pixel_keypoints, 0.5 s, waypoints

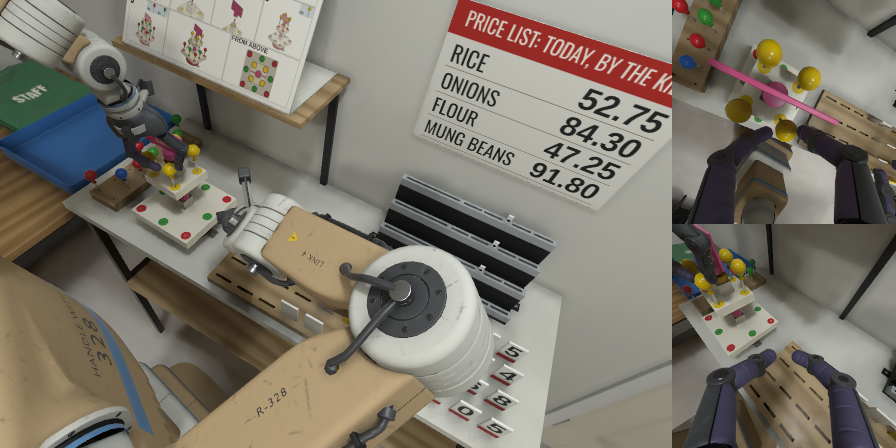R -166 -26 701, -28 -19 94, 96 -13 25, 17, tips 0 -17 146, 0 17 146. L -335 -116 730, 4 49 87, 100 -2 -4, 27, tips 0 23 146, 0 -21 146. Base. Camera 1617, 12 -62 -77

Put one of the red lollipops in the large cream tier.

R416496500400480499423477501t500500500i500500500 L257306481310376485283380484t500502500i500496500 B500500500
